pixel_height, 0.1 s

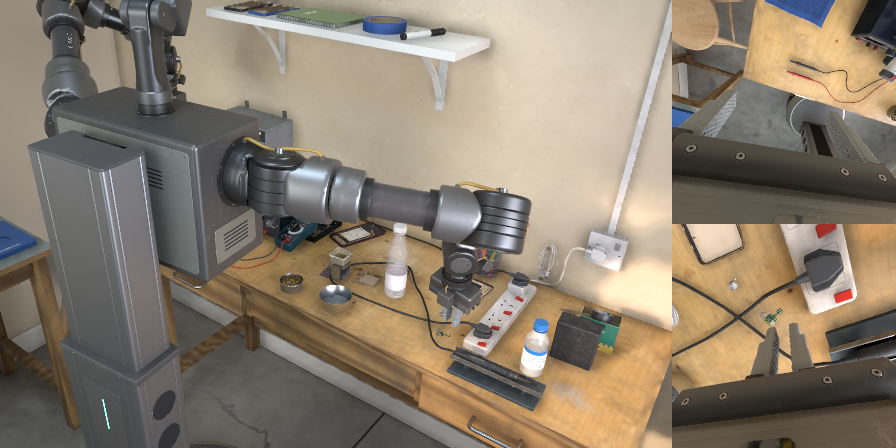R 294 880 1157, 6 98 20, 70 10 -71, 15. L -460 630 1676, 0 100 0, 86 0 -51, 110. Base. Camera 950, 1 48 88, 100 -3 0

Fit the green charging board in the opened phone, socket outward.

R447316069502481495500 L169131320 B500500500
